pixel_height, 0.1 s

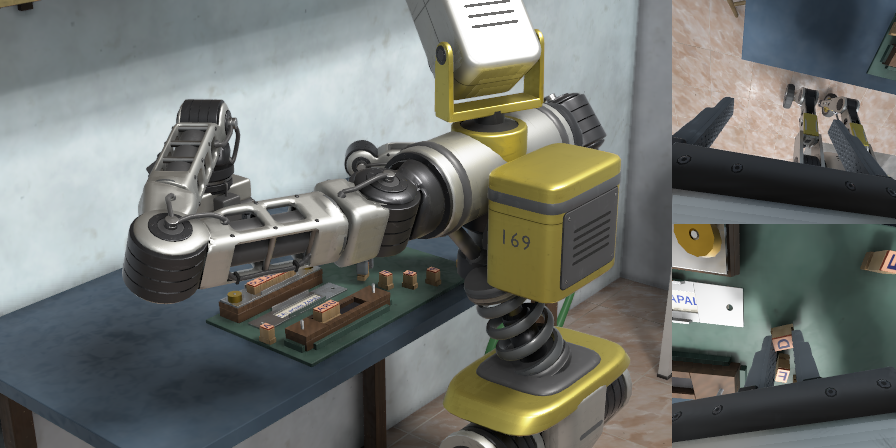R 28 852 1936, 1 100 0, 36 0 93, 20. L -186 622 1419, 0 100 0, 68 0 74, 110. Base. Camera 895, -1 37 93, 100 3 0

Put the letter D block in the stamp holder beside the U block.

R362251074500490500480 L215267272 B500500500
